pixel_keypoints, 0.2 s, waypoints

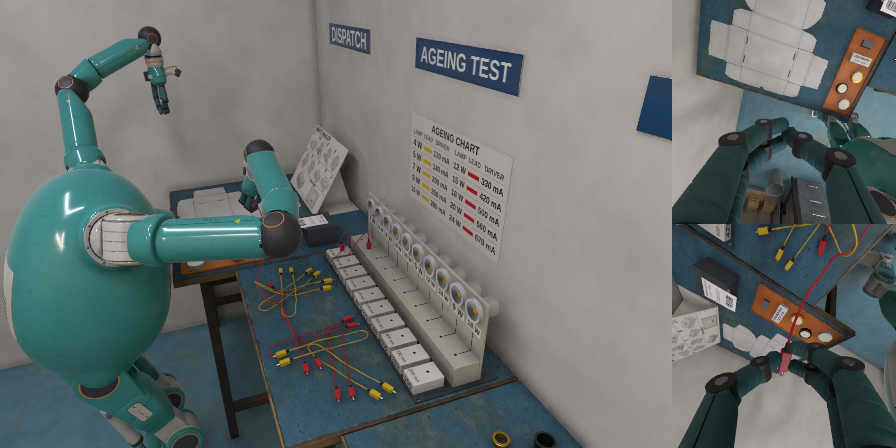R -232 -64 1341, -19 45 87, -63 62 -46, 6, tips 0 -11 145, 12 14 146, -12 11 147. L -604 -402 1635, 4 89 45, 54 36 -76, 0, tips 0 6 145, 12 -3 146, -12 -3 146. Base. Camera 824, -3 -89 -45

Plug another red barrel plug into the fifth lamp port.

R421410478419434482415440486t500510496i500492497m500491496 L321275500329329498328327503t500498499i500501499m500501499 B500500500
